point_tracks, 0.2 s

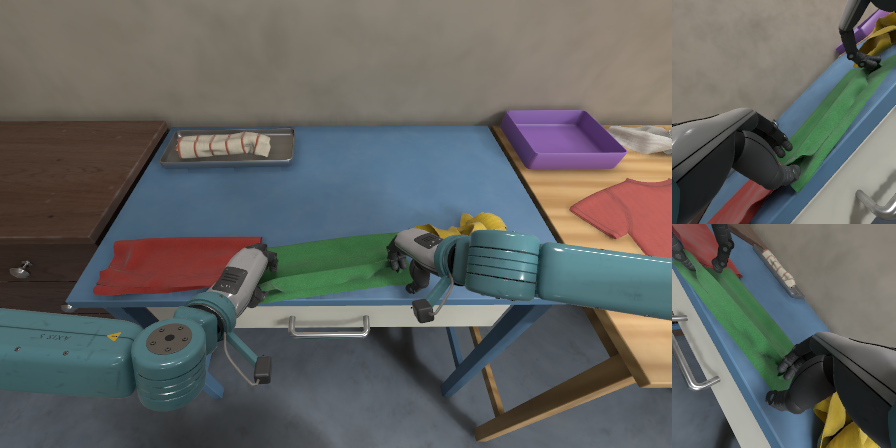R 119 90 546, -2 61 79, -37 -74 56, 30, tips 15 25 125, 21 72 124, 4 69 125. L -118 92 536, 9 24 97, -18 96 -22, 23, tips 15 -27 124, 21 -66 125, 4 -66 125. Base. Head 0 49. Camera 1269, 0 -66 -75
0: (420.0, 234.3, 0.451)
1: (410.9, 287.0, 0.532)
2: (396.5, 262.9, 0.560)
3: (0.015, 0.025, 0.125)
4: (0.021, 0.072, 0.124)
5: (0.004, 0.069, 0.125)
10: (237.9, 270.8, 0.420)
11: (262.5, 290.0, 0.531)
12: (268.4, 264.7, 0.540)
13: (0.015, -0.027, 0.124)
14: (0.021, -0.066, 0.125)
15: (0.004, -0.066, 0.125)
base: (0.000, 0.000, 0.000)
head: (0.002, 0.850)

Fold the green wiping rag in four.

0: (421.3, 235.8, 0.450)
1: (411.9, 288.2, 0.531)
2: (397.7, 264.5, 0.559)
3: (0.015, 0.025, 0.124)
4: (0.021, 0.070, 0.126)
10: (236.8, 272.5, 0.418)
11: (261.7, 291.5, 0.529)
12: (267.6, 265.9, 0.539)
13: (0.015, -0.026, 0.124)
head: (0.002, 0.847)
